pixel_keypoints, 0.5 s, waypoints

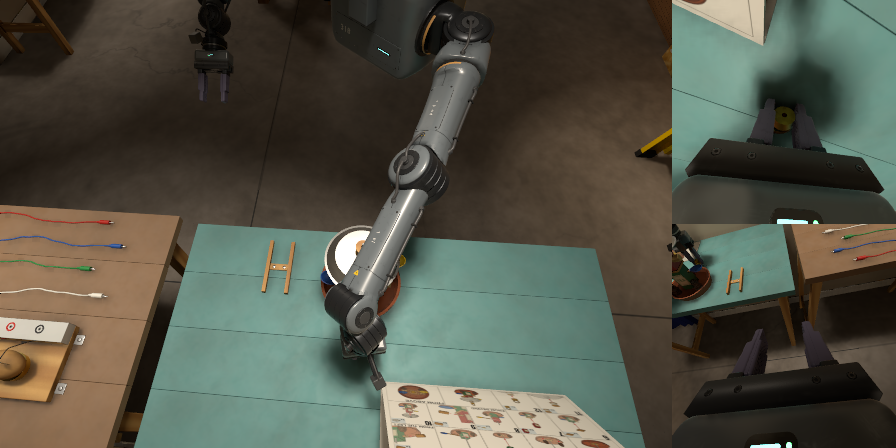R -343 -355 1100, -5 99 11, -100 -5 7, 50. L 62 310 948, 3 48 88, -99 14 -4, 27. Base. Camera 995, -3 -48 -88

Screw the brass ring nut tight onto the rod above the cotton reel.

R378245500 L526670476517688479533685479 B500500500
